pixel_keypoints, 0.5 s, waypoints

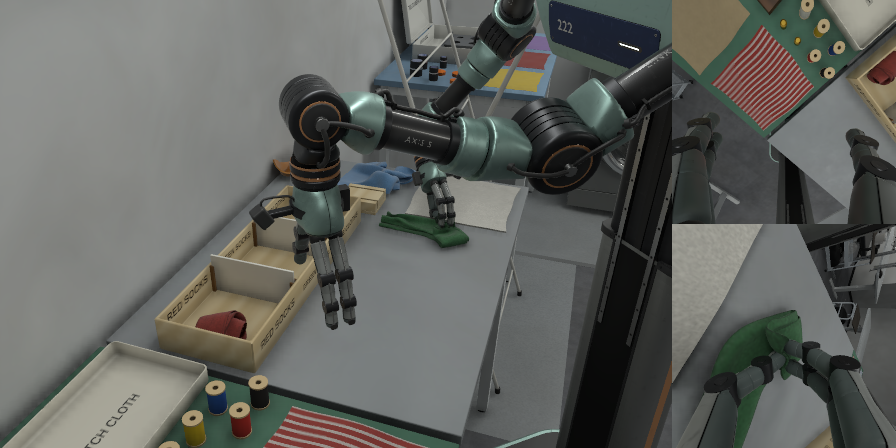R 256 -5 1541, 21 93 -30, 17 -34 -93, 0, tips 0 -7 144, 12 8 146, -12 8 146. L -22 77 850, 1 87 50, -38 -45 81, 126, tips 0 75 145, 12 -74 147, -12 -74 147. Base. Camera 800, -1 -87 -50

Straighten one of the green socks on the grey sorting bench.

R597422484604496505609495499t500494502i500504501m500503501 L479465500464545500503633500 B500500500
